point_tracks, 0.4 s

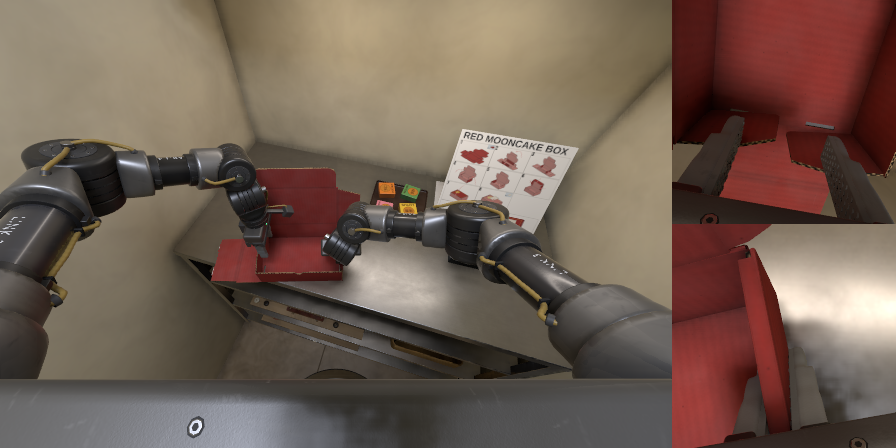R 14 78 832, 0 11 99, 100 -2 1, 9. L -205 58 765, 0 58 81, -2 81 -58, 60. Base. Head 0 54. Camera 1593, 0 -58 -81
0: (340.2, 246.3, 0.713)
1: (334.7, 247.3, 0.832)
2: (343.9, 247.2, 0.832)
10: (254.9, 218.3, 0.667)
11: (262.7, 254.7, 0.742)
12: (267.5, 231.5, 0.788)
base: (0.000, 0.000, 0.000)
head: (-0.001, 0.950)

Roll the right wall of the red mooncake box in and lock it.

0: (339.8, 254.1, 0.735)
1: (334.9, 252.4, 0.855)
2: (343.4, 252.3, 0.855)
10: (255.4, 217.6, 0.670)
11: (263.1, 254.1, 0.744)
12: (267.9, 230.9, 0.790)
head: (0.002, 0.949)
